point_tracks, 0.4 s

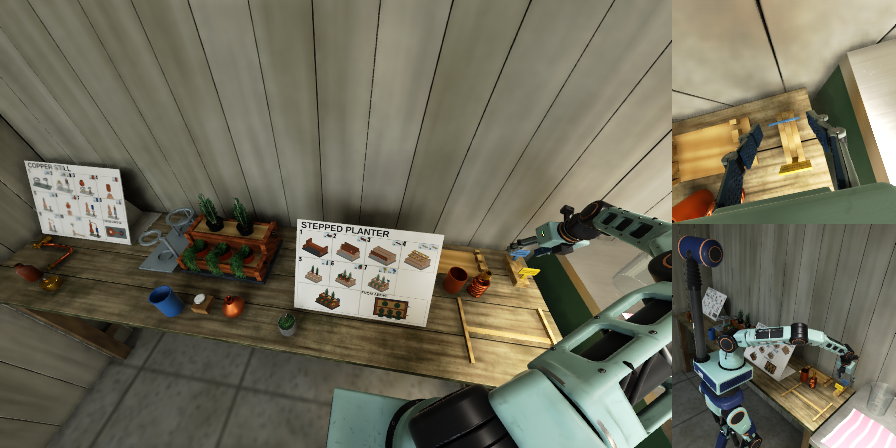R 660 92 838, 6 38 92, 99 11 -11, 78. Base. Camera 759, 0 -71 -71
0: (551.4, 238.4, 0.728)
1: (509.8, 247.7, 0.844)
2: (540.0, 251.1, 0.833)
base: (0.000, 0.000, 0.000)

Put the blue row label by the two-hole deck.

0: (545.8, 240.4, 0.749)
1: (506.0, 249.2, 0.865)
2: (535.5, 252.5, 0.854)
